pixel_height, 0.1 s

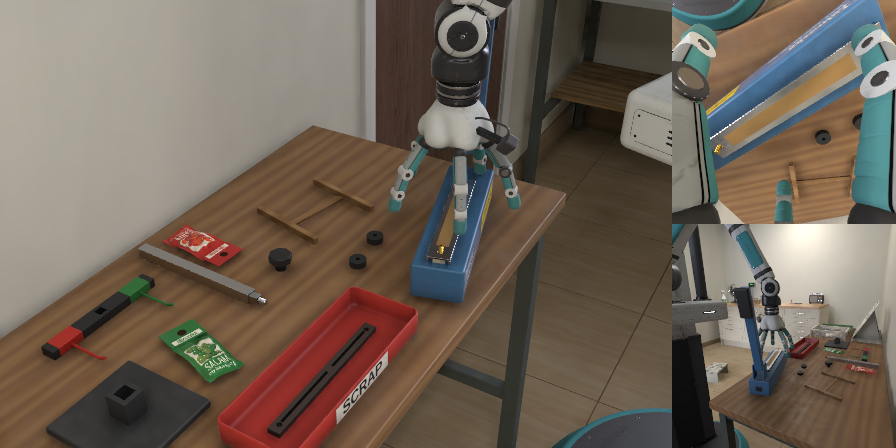R 155 620 1036, 0 100 0, -95 0 30, 158, tips 0 -91 147, 86 -28 146, 53 72 147, -53 73 147, -86 -28 146. Base. Camera 731, -1 54 84, 100 3 0

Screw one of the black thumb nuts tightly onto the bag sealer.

R449191111500498500493t500512500i494502501m497495500r504495500l506502501 B500500500
